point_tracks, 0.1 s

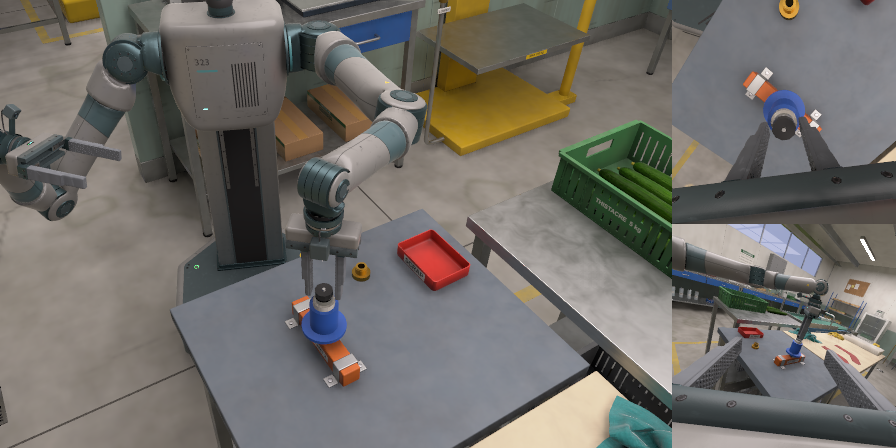R -496 -118 1277, 97 20 -11, -20 49 -85, 128. L -23 126 1179, -1 75 66, 98 14 -14, 46. Base. Camera 1049, 1 -75 -66
0: (44.6, 155.6, 1.290)
1: (115.4, 152.8, 1.339)
2: (77.6, 181.9, 1.214)
10: (322.8, 243.1, 1.099)
11: (339.9, 290.9, 1.174)
12: (306.2, 285.8, 1.183)
base: (0.000, 0.000, 0.000)

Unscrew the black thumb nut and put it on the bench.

0: (44.7, 155.5, 1.290)
1: (115.5, 152.8, 1.340)
2: (77.7, 181.8, 1.214)
10: (322.7, 242.9, 1.099)
11: (333.9, 290.1, 1.176)
12: (312.1, 286.1, 1.183)
